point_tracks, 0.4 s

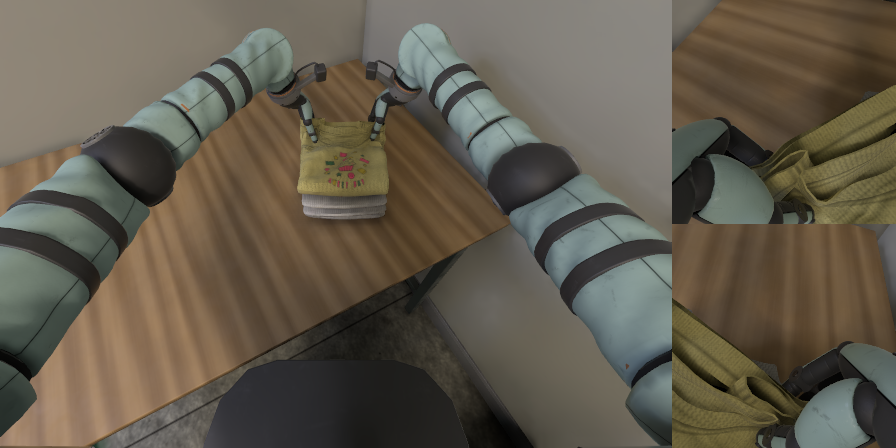R 81 -200 672, -30 80 52, -2 -55 84, 3, tips 12 30 104, 20 45 104, 3 46 105. L -49 -195 670, 33 78 53, 3 55 -84, 2, tips 13 -29 105, 18 -43 106, 2 -44 104. Base. Head 0 52. Camera 558, 0 -52 -86
0: (393.1, 76.2, 0.609)
1: (372.2, 134.6, 0.662)
2: (371.0, 131.5, 0.681)
3: (0.012, 0.030, 0.104)
4: (0.020, 0.045, 0.104)
5: (0.003, 0.046, 0.105)
10: (291.3, 78.9, 0.606)
11: (312.9, 136.5, 0.660)
12: (313.2, 133.5, 0.679)
13: (0.013, -0.029, 0.105)
14: (0.018, -0.043, 0.106)
15: (0.002, -0.044, 0.104)
base: (0.000, 0.000, 0.000)
head: (0.000, 0.906)

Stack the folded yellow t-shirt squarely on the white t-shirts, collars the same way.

0: (393.2, 74.3, 0.608)
1: (372.3, 132.5, 0.665)
2: (371.1, 129.6, 0.681)
3: (0.017, 0.058, 0.091)
4: (0.017, 0.030, 0.097)
5: (0.004, 0.038, 0.101)
10: (290.6, 75.8, 0.603)
11: (312.5, 133.4, 0.662)
12: (312.8, 130.4, 0.678)
13: (0.016, -0.059, 0.091)
14: (0.015, -0.023, 0.096)
15: (0.004, -0.037, 0.100)
head: (-0.002, 0.906)
